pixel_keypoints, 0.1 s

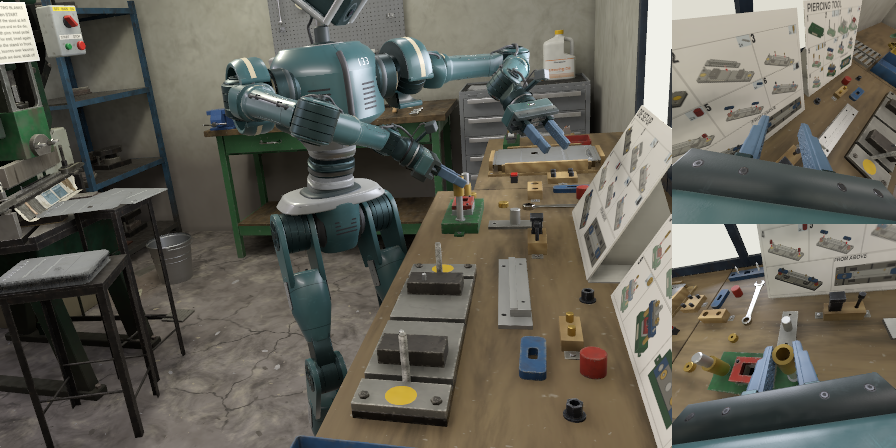R 303 -106 1428, 88 46 11, -4 32 -95, 25. L 470 -171 1253, 37 75 -55, -92 21 -32, 41. Base. Camera 502, -12 -94 -31

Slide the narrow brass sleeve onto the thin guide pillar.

R581412504621444496623448513 L685327500
